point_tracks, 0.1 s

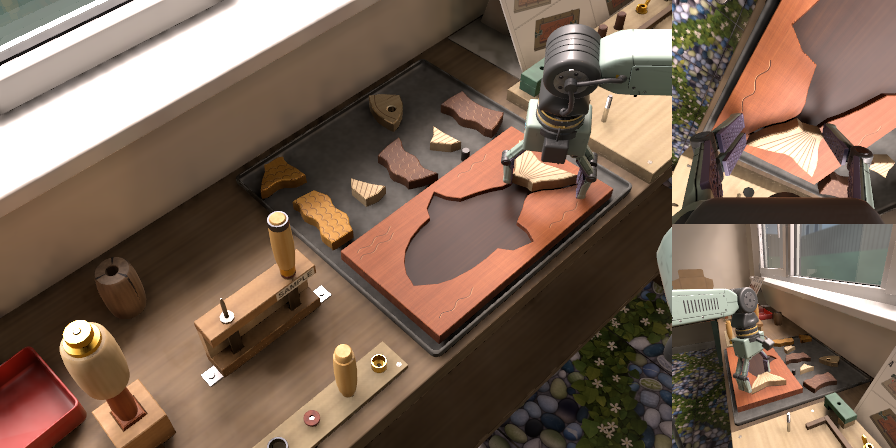R 317 -68 1117, 10 54 83, -97 -13 20, 95. Base. Camera 876, -7 -64 -76
0: (555.9, 126.9, 1.016)
1: (583.2, 183.0, 1.105)
2: (505.1, 174.0, 1.128)
base: (0.000, 0.000, 0.000)

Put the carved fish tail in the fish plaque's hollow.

0: (555.5, 129.1, 1.019)
1: (580.7, 184.6, 1.109)
2: (506.7, 176.0, 1.130)
